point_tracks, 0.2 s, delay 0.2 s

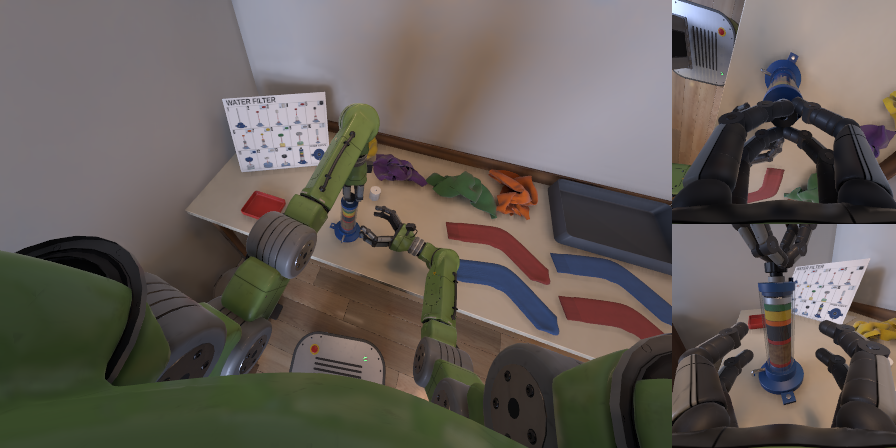R 119 -8 772, -82 -49 30, 57 -70 43, 78, tips 18 -47 147, 18 47 147, -18 47 147, -18 -47 147. L 49 -91 715, 0 51 86, -6 -86 51, 0, tips 19 15 146, 18 2 137, -18 -6 144, -18 5 143. Base. Camera 787, 0 -52 -85
0: (402.3, 238.4, 0.736)
1: (362.6, 230.9, 0.751)
2: (377.2, 210.7, 0.793)
3: (0.018, -0.047, 0.147)
4: (0.018, 0.047, 0.147)
5: (-0.018, 0.047, 0.147)
6: (-0.018, -0.047, 0.147)
10: (353.2, 166.3, 0.612)
11: (350.2, 191.6, 0.720)
12: (350.8, 196.7, 0.710)
13: (0.019, 0.015, 0.146)
14: (0.018, 0.002, 0.137)
15: (-0.018, -0.006, 0.144)
16: (-0.018, 0.005, 0.143)
base: (0.000, 0.000, 0.000)

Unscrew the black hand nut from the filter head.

0: (402.3, 238.4, 0.736)
1: (362.6, 230.8, 0.750)
2: (377.2, 210.6, 0.792)
10: (353.0, 168.6, 0.617)
11: (347.6, 194.8, 0.722)
12: (353.1, 197.6, 0.716)
13: (0.018, -0.003, 0.139)
14: (0.018, 0.005, 0.138)
15: (-0.018, 0.012, 0.135)
16: (-0.018, -0.011, 0.135)
base: (0.000, 0.000, 0.001)
